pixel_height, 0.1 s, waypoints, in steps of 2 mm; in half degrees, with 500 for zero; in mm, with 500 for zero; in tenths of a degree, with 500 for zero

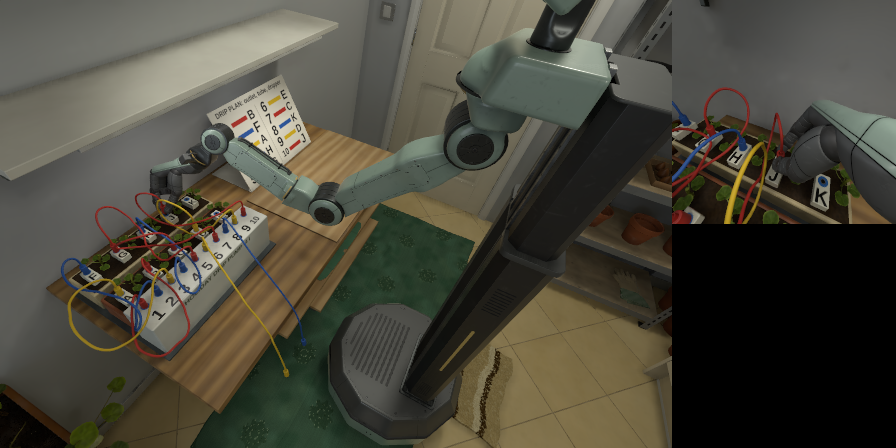R -436 674 684, -20 86 -47, -92 0 39, 0, tips 20 42 149, 23 69 150, 8 54 76, -14 51 67. Base. Camera 1613, 6 72 69, 100 -9 0

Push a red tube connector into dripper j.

R164206467501499500499t501519494i503481493m500499501r500500500 B499500500
